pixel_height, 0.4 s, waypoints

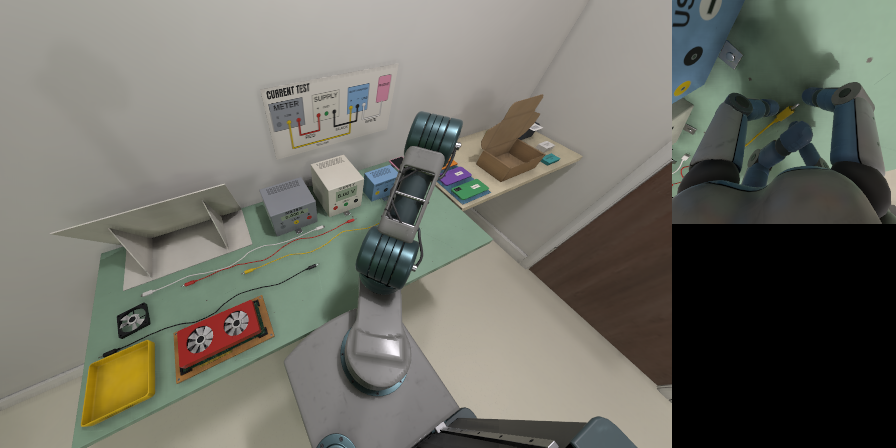R 251 708 636, -15 99 -7, 41 0 -91, 26, tips 0 -23 158, 45 0 158, 0 22 158, 23 0 108. Base. Head -28 51. Camera 737, 0 78 62, 100 0 0

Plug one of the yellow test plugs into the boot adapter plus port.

R398210025500500500501t500500499i500500500m500500500r501500491 B500500500 E501500
